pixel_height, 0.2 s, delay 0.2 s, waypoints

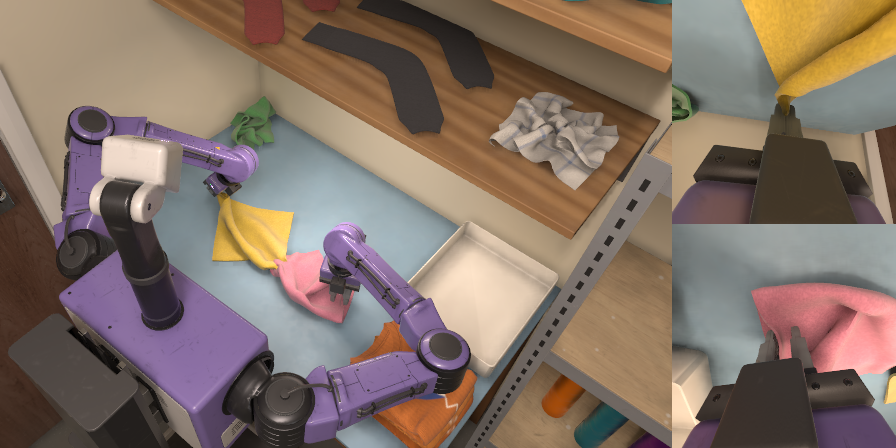R 59 1171 762, 0 100 0, -96 0 28, 21. L -285 1139 1079, -44 82 37, -64 0 -77, 3. Base. Camera 1189, 3 76 65, 100 -4 0

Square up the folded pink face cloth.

R337295016500500500491 L213187050499500499499 B500500500
